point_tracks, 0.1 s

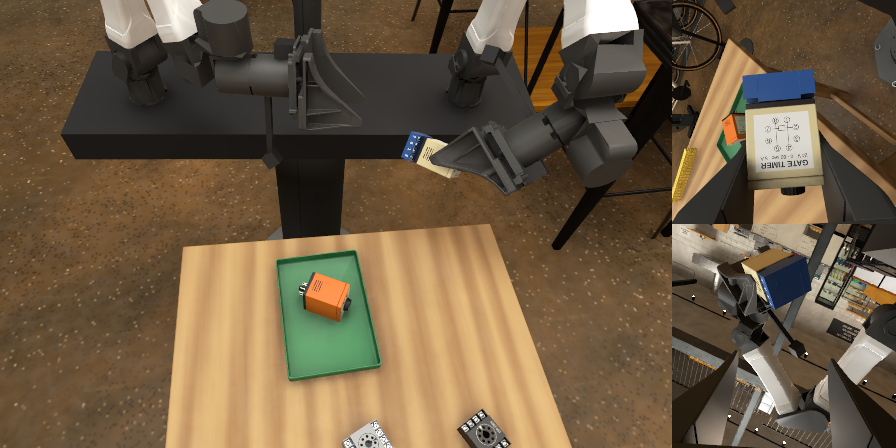R 28 -165 690, 100 8 -6, 9 -62 78, 75. L 157 -99 698, -75 46 47, 47 -13 87, 49. Camera 658, 3 -58 -81
0: (272.6, 104.2, 0.697)
1: (352.2, 124.2, 0.653)
2: (356.1, 96.1, 0.727)
10: (518.0, 109.4, 0.642)
11: (447.8, 155.8, 0.729)
12: (435.0, 156.2, 0.668)

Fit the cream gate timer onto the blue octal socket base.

0: (271.6, 104.6, 0.697)
1: (351.1, 124.9, 0.654)
2: (355.0, 96.6, 0.728)
10: (517.4, 121.1, 0.639)
11: (448.1, 170.1, 0.720)
12: (432.4, 162.3, 0.672)
